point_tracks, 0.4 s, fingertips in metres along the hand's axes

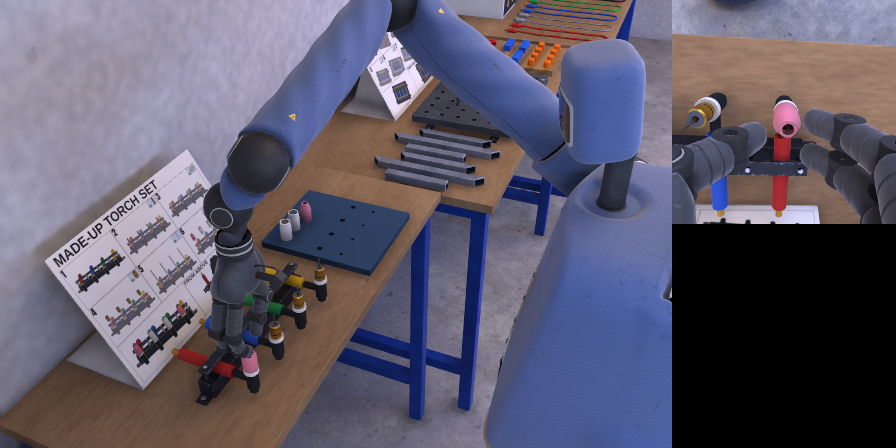R -152 192 1235, 4 84 55, -45 50 -74, 28, tips 0 -26 176, 15 24 178, -15 25 178. Base. Camera 998, -5 -81 -58
0: (238.5, 279.3, 1.170)
1: (253.9, 326.1, 1.253)
2: (238.9, 343.2, 1.218)
3 thumb: (0.000, -0.026, 0.176)
4 index: (0.015, 0.024, 0.178)
5 middle: (-0.015, 0.025, 0.178)
base: (0.000, 0.000, 0.000)

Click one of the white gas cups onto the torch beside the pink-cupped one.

0: (243.2, 249.1, 1.209)
1: (259.6, 296.2, 1.292)
2: (242.4, 311.5, 1.259)
3 thumb: (0.000, -0.026, 0.177)
4 index: (0.015, 0.025, 0.178)
5 middle: (-0.015, 0.024, 0.178)
